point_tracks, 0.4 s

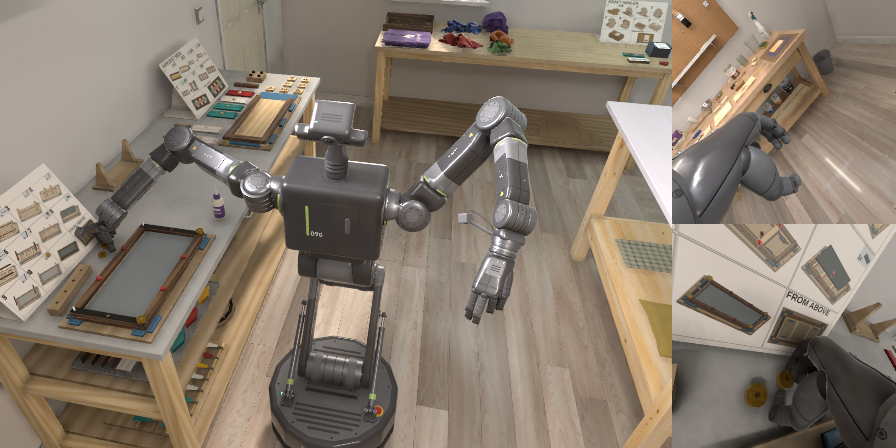R -782 81 1698, -2 79 62, -75 -42 51, 17, tips 17 24 106, 17 70 107, 6 44 74, -10 40 66, -21 39 60. L 323 191 1136, -2 79 62, 48 -54 69, 46, tips 15 -16 124, 24 -77 125, 6 -77 125, -10 -40 66, -22 -39 60. Base. Camera 1119, 1 -79 -62
0: (95.8, 219.0, 1.624)
1: (108.5, 249.3, 1.688)
2: (102.8, 244.4, 1.707)
3: (0.017, 0.024, 0.106)
4: (0.017, 0.070, 0.107)
5: (0.006, 0.044, 0.074)
6: (-0.010, 0.040, 0.066)
7: (-0.021, 0.039, 0.060)
10: (487.1, 268.5, 1.062)
11: (480.3, 297.6, 1.159)
12: (472.2, 316.5, 1.113)
13: (0.015, -0.016, 0.124)
14: (0.024, -0.077, 0.125)
15: (0.006, -0.077, 0.125)
16: (-0.010, -0.040, 0.066)
17: (-0.022, -0.039, 0.060)
base: (0.000, 0.000, 0.000)

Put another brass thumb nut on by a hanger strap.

0: (95.9, 219.5, 1.625)
1: (108.5, 249.7, 1.690)
2: (103.1, 245.0, 1.708)
3: (0.017, 0.026, 0.106)
4: (0.017, 0.068, 0.108)
5: (0.006, 0.043, 0.074)
10: (487.1, 268.6, 1.062)
11: (480.3, 297.6, 1.159)
12: (472.2, 316.5, 1.113)
14: (0.024, -0.076, 0.125)
17: (-0.021, -0.039, 0.059)
